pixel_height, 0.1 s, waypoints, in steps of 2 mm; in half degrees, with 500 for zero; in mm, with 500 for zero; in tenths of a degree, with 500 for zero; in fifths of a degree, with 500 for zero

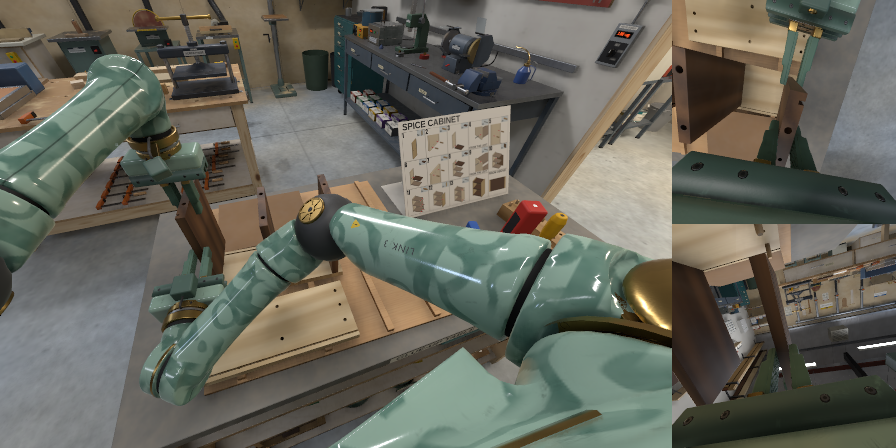R -269 404 315, -23 2 97, -97 0 -24, 15. L -284 333 377, 1 100 -2, -97 0 -24, 16. Base. Head -30 45. Camera 1452, 0 71 71, 100 0 0

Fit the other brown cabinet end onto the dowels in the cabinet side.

R199255524500500500485 L190207560500500500484 B500500500 E501500
